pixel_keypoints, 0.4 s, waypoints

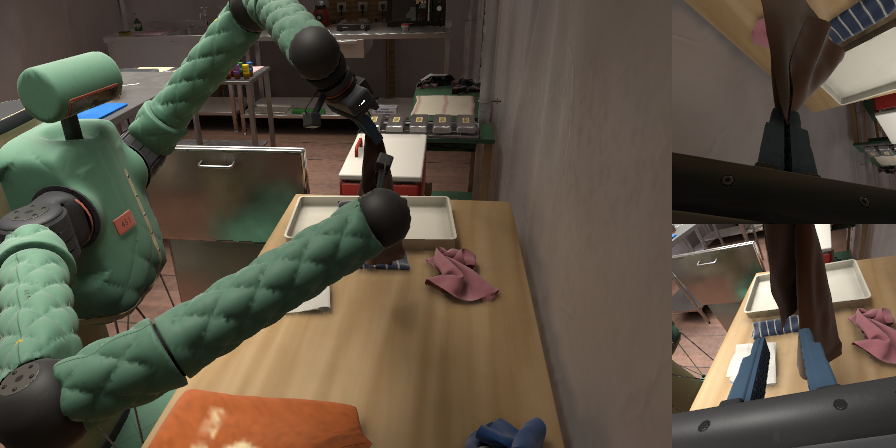R 57 -26 1001, -4 -9 100, 100 -6 3, 30. L 74 -170 1057, 53 58 62, -49 -38 78, 3. Base. Camera 746, -4 -89 -46

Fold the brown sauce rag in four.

R535475534516471530539469530 L505299499533364501540369497
